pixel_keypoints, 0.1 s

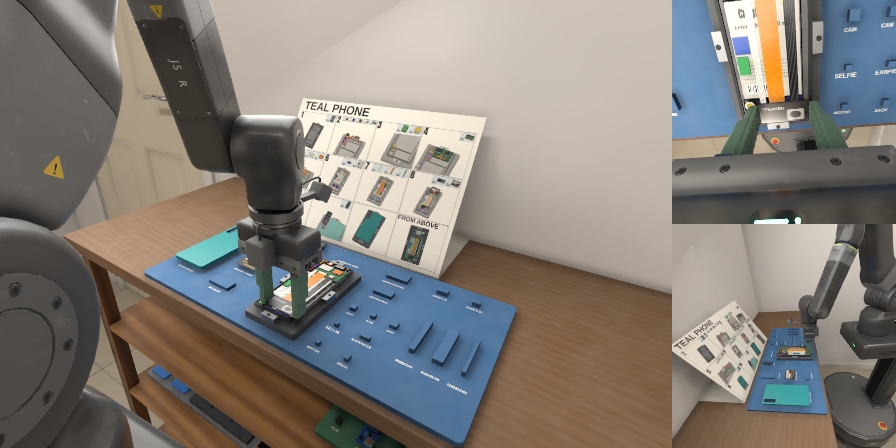R -78 111 553, -1 90 43, 83 25 -50, 51. Camera 384, 1 -90 -43

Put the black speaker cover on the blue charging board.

R441501500427599503466626498
